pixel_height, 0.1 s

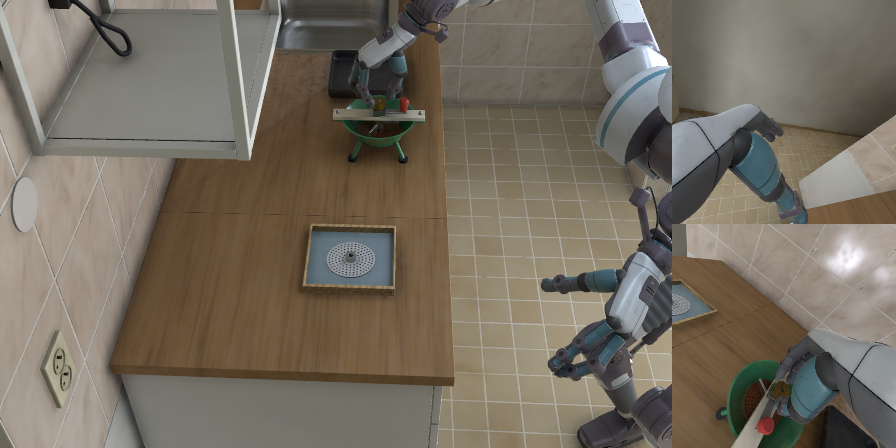R 69 1075 1574, 0 100 -1, -99 0 -13, 28, tips 16 33 152, 34 80 154, 9 83 155. L 313 997 834, -80 59 14, 5 -17 98, 119, tips 21 14 152, 30 -130 154, 6 -130 154. Base. Camera 1216, -2 68 73, 100 3 0

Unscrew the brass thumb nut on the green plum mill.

R378090153500520499515t504493501i500509500m500508499 L556323219i500500500m500500500 B500500500
